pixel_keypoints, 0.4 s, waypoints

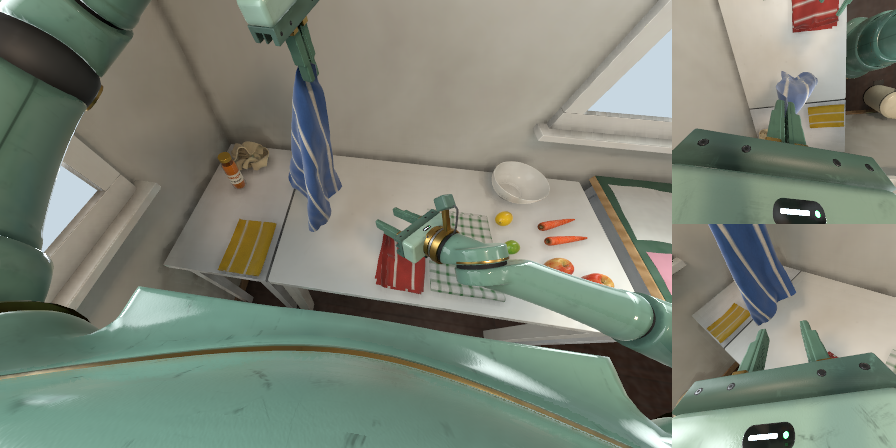R 125 -12 523, -52 -36 77, 80 -53 29, 44. L -45 -255 372, 23 37 90, -51 83 -21, 2. Base. Head 8 60. Camera 745, 0 -50 -87

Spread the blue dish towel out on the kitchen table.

L438131502469275503475265501 B500500499 E501500
